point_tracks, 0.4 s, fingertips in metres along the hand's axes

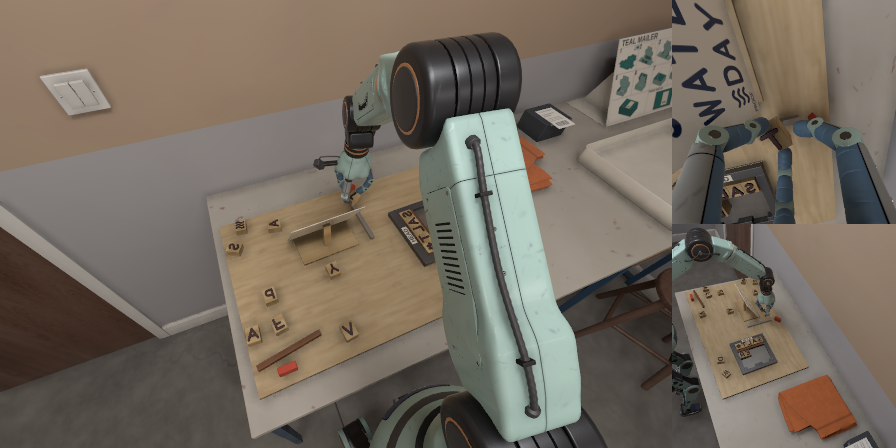R 38 -91 851, -7 57 82, 32 -77 56, 34, tips 0 -27 146, 18 10 144, -23 15 147. Base. Camera 711, 0 -62 -79
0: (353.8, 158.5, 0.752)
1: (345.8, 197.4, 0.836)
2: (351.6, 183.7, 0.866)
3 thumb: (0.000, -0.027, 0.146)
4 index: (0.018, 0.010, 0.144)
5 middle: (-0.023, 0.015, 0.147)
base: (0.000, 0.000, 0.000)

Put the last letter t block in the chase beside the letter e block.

0: (401.8, 158.3, 0.756)
1: (389.0, 194.5, 0.845)
2: (394.4, 185.3, 0.865)
3 thumb: (0.000, -0.022, 0.144)
4 index: (0.019, 0.010, 0.145)
5 middle: (-0.019, 0.006, 0.145)
